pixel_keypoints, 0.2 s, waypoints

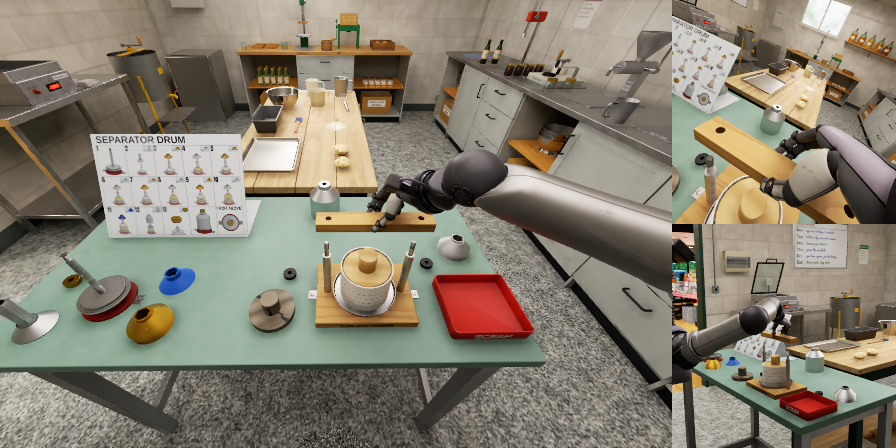R 75 -9 485, -47 66 59, -1 -67 74, 30, tips 13 18 105, 20 60 105, 4 60 105, -8 36 47. Base. Camera 554, 0 -75 -66

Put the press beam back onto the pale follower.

R575442519536520527534502504t504538483i498479493m500480492r500500500 B500500500
